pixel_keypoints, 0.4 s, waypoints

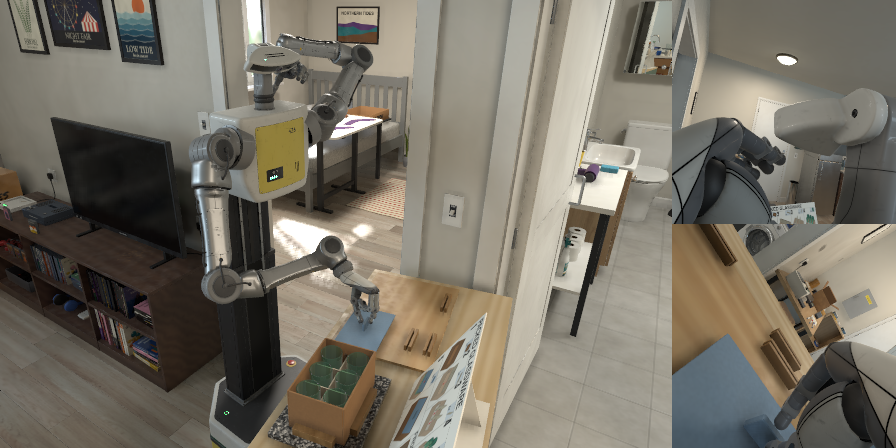R 89 284 1423, 1 100 -1, 93 -1 -36, 4, tips 16 36 134, 17 65 136, 7 47 80, -11 43 71. L -172 -464 1562, -22 79 -57, -75 24 61, 104, tips 9 10 133, 25 -112 135, 6 -113 135, -11 -113 131. Camera 904, 0 -91 -41

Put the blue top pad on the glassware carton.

R528583502526642501530643503t500505500i500493500m500500499r500500500 L457257500435300500460277500t500500500m500500500
